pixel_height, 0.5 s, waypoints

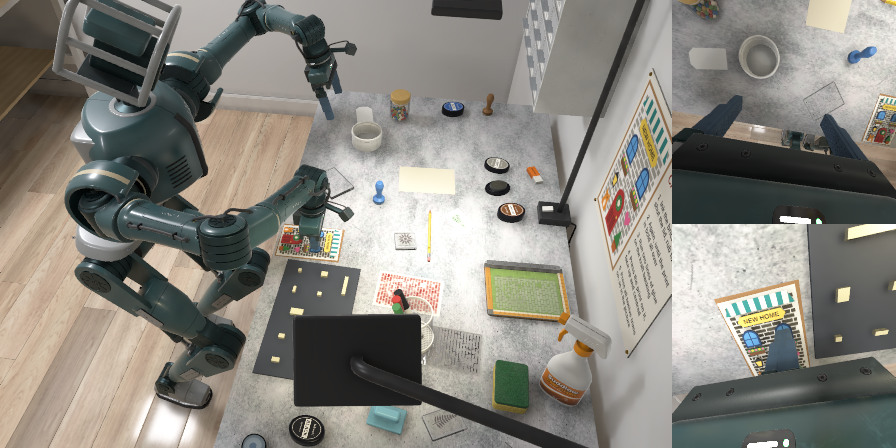R -70 1061 921, 0 100 0, -14 0 -99, 0. L -22 903 1284, 26 96 -5, -17 0 -98, 110. Base. Camera 1086, -1 73 68, 100 2 0

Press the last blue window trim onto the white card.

R314246012500500500501 L333101183 B500500500
